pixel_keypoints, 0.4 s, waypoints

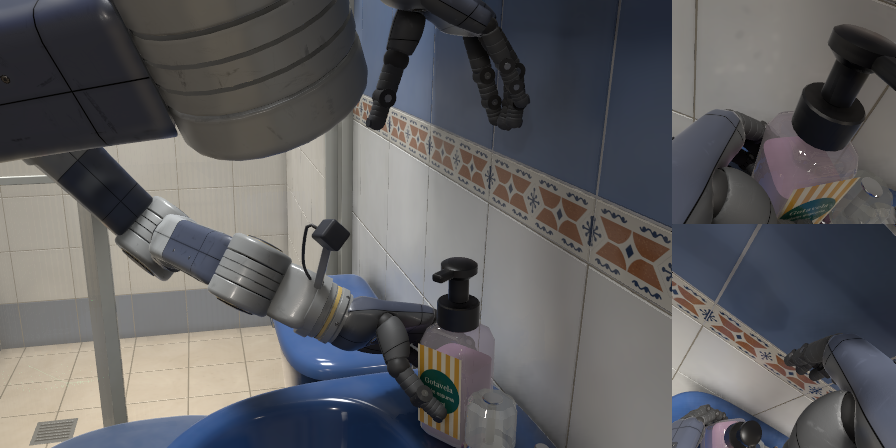R 94 -99 604, 0 96 29, 98 -6 20, 96, tips 15 -12 123, 21 106 124, 4 106 125, -13 107 122, -28 104 102. L 119 167 656, 57 74 -36, -72 24 -65, 51, tips 15 -13 124, 21 -79 125, 3 -79 125, -13 -79 121, -28 -75 109. Camera 1203, 0 -96 -29

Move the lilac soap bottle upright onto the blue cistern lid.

R609135500541339500661334500 L544564492598719499633686485t502467493i500518497m500510498r500505499l500500500
